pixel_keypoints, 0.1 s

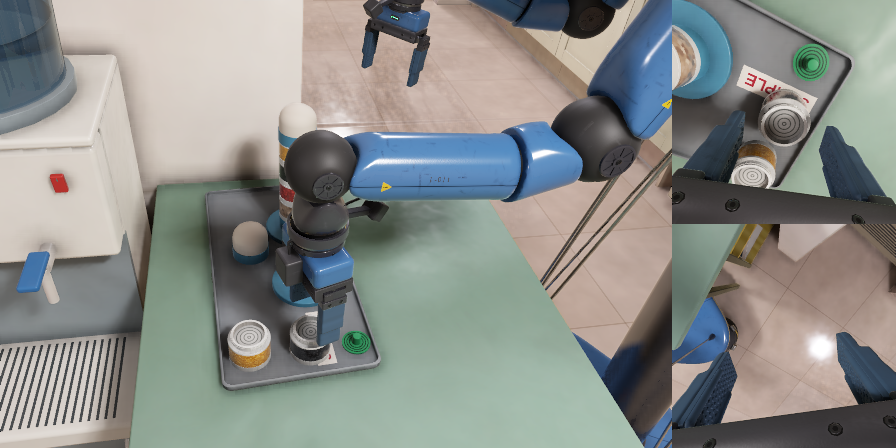R 106 -303 1118, -14 78 62, -81 -45 37, 94. L -28 113 729, -6 77 63, 46 58 -67, 71. Base. Camera 625, 6 -77 -63

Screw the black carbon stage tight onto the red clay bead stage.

R566177500 L478529497496668502456601494 B500500500
